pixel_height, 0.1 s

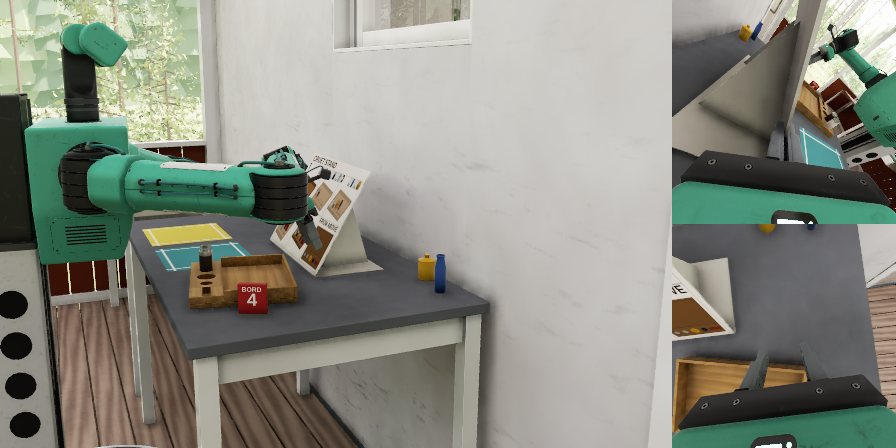R -60 409 1647, 34 93 15, 41 0 -91, 46. L -149 426 2204, 19 28 -94, -81 -50 -31, 3. Base. Camera 546, 0 22 98, 100 1 0

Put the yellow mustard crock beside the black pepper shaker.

R312241137 L290204121498500499497 B500500500
